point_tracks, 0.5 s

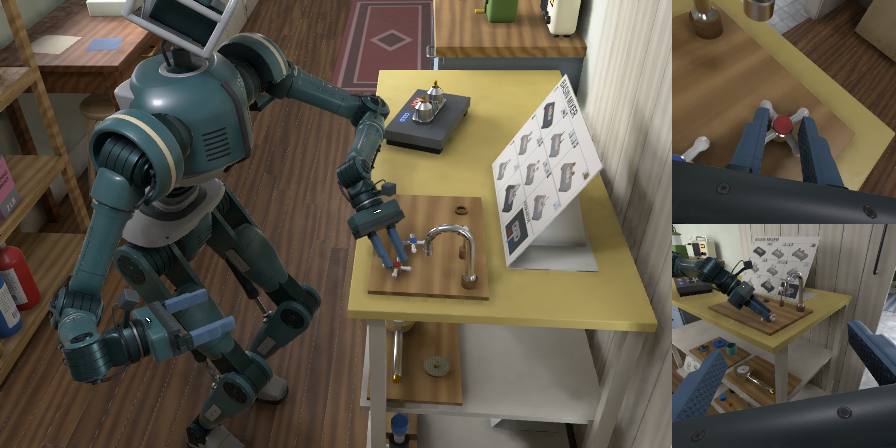R -207 144 1105, 84 -30 45, 53 29 -80, 110. L 126 76 1402, 42 90 -16, -87 34 -36, 28. Base. Camera 952, -5 -80 -60
0: (142.7, 335.4, 1.051)
1: (198.3, 294.2, 1.157)
2: (227.5, 324.7, 1.053)
10: (370.1, 208.3, 1.422)
11: (384.5, 262.5, 1.394)
12: (403.3, 254.4, 1.411)
base: (0.000, 0.000, 0.000)

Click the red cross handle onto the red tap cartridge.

0: (142.7, 335.3, 1.051)
1: (198.3, 294.2, 1.157)
2: (227.4, 324.6, 1.053)
10: (371.3, 211.0, 1.421)
11: (391.3, 262.9, 1.398)
12: (399.1, 259.5, 1.405)
